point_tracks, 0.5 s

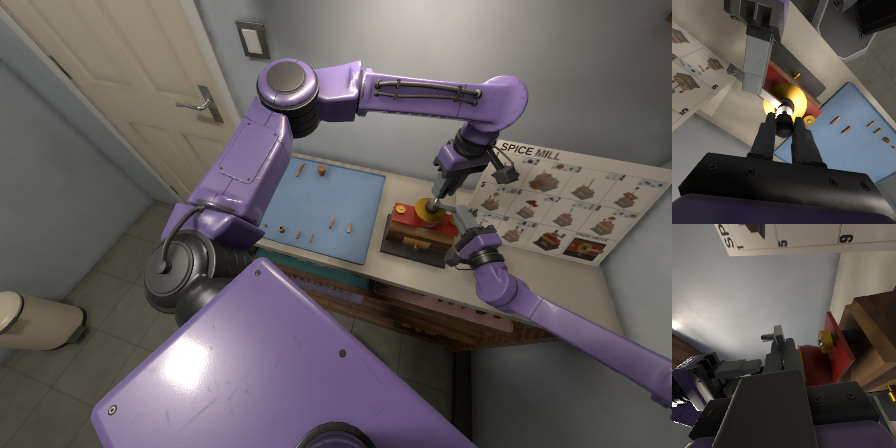R 325 -33 589, -14 -84 52, 0 53 85, 7. L 263 -83 547, 0 53 85, -97 19 -12, 25. Base. Head 40 58. Camera 661, 0 -53 -85
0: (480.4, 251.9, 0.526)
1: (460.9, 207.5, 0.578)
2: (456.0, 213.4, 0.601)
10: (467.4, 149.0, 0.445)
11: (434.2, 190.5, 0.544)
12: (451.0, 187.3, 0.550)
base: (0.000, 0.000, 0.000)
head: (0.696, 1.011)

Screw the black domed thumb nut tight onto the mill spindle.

0: (480.2, 251.8, 0.527)
1: (460.0, 208.2, 0.581)
2: (456.5, 212.6, 0.598)
10: (463.3, 153.1, 0.454)
11: (436.4, 192.3, 0.555)
12: (443.9, 190.8, 0.557)
